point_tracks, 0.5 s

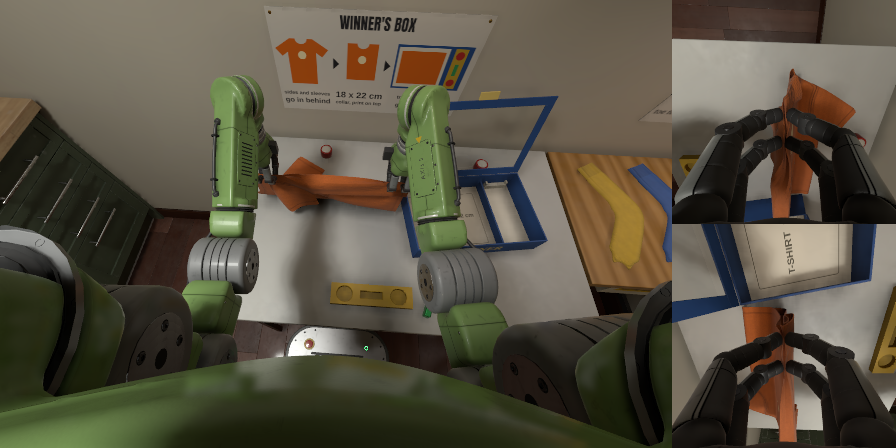R 162 -110 733, 1 40 92, -7 92 -39, 0, tips 18 -8 145, 18 8 144, -18 9 144, -18 -8 144. L -185 -133 745, -1 40 92, 7 -92 39, 1, tips 19 9 145, 18 -8 145, -18 -8 145, -18 8 145. Base. Camera 786, 0 -44 -90
0: (405.9, 153.5, 0.623)
1: (395.5, 178.5, 0.737)
2: (395.6, 184.9, 0.729)
3: (0.018, -0.008, 0.145)
4: (0.018, 0.008, 0.144)
5: (-0.018, 0.009, 0.144)
6: (-0.018, -0.008, 0.144)
10: (255.2, 144.8, 0.634)
11: (267.5, 170.7, 0.749)
12: (266.1, 177.1, 0.740)
13: (0.019, 0.009, 0.145)
14: (0.018, -0.008, 0.145)
15: (-0.018, -0.008, 0.145)
16: (-0.018, 0.008, 0.145)
base: (0.000, 0.000, 0.000)

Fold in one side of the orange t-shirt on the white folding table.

0: (405.4, 168.7, 0.617)
1: (395.1, 185.6, 0.735)
2: (395.0, 192.6, 0.730)
3: (0.018, 0.020, 0.126)
4: (0.018, -0.031, 0.116)
5: (-0.018, -0.030, 0.115)
6: (-0.018, 0.031, 0.115)
10: (254.5, 159.8, 0.627)
11: (266.9, 177.8, 0.746)
12: (265.8, 184.6, 0.741)
13: (0.019, -0.020, 0.126)
14: (0.018, 0.032, 0.115)
15: (-0.018, 0.032, 0.115)
16: (-0.018, -0.032, 0.115)
